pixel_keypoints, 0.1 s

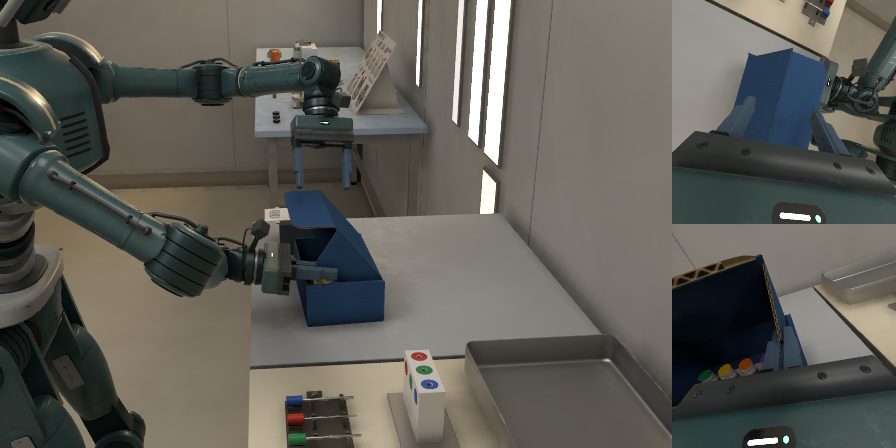R -10 86 1347, 99 9 13, 8 42 -91, 2. L -23 -77 1397, 3 98 -17, -97 -1 -24, 77. Base. Camera 1521, 0 -93 -37

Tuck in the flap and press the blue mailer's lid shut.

R427562500493566502494577498 L491355499462445501514451498 B500500500
